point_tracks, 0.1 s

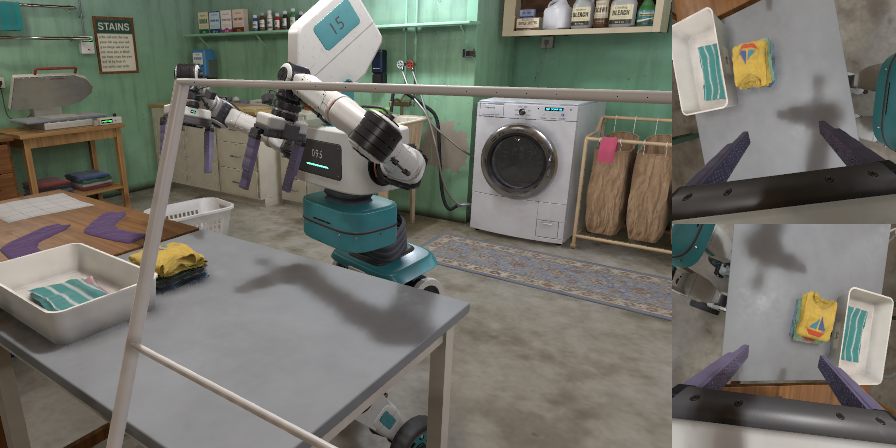R -417 -160 1533, -1 100 0, -63 0 -78, 128. L -166 -93 1307, -27 94 22, 63 0 78, 128. Base. Camera 553, -1 -95 -30
0: (187.0, 123.2, 1.533)
1: (208.0, 168.0, 1.591)
2: (163.7, 163.6, 1.475)
10: (278.3, 135.6, 1.280)
11: (287.2, 185.8, 1.364)
12: (242.3, 182.6, 1.249)
base: (0.000, 0.000, 0.000)

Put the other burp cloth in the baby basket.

done
